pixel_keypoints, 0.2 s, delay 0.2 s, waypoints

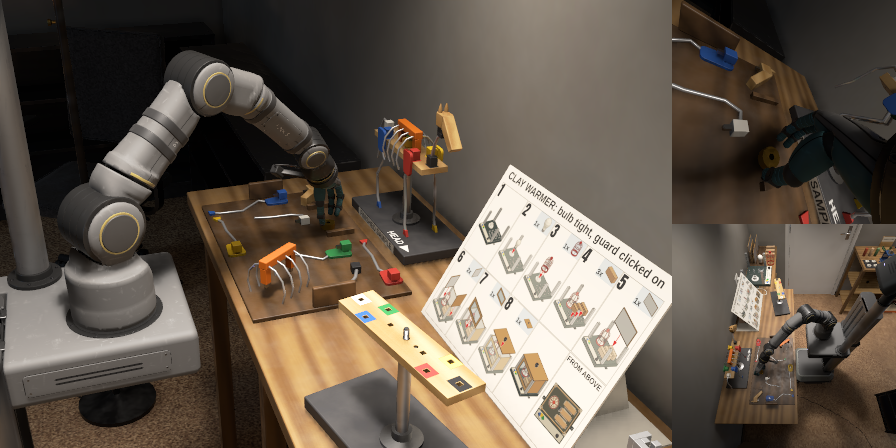R -17 -19 1672, 0 90 44, 44 -39 81, 40, tips 13 13 105, 20 66 106, 5 66 105. Base. Camera 761, 0 -90 -44

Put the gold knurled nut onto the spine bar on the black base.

R491415503t499499500i500500500m500500500 B500500500
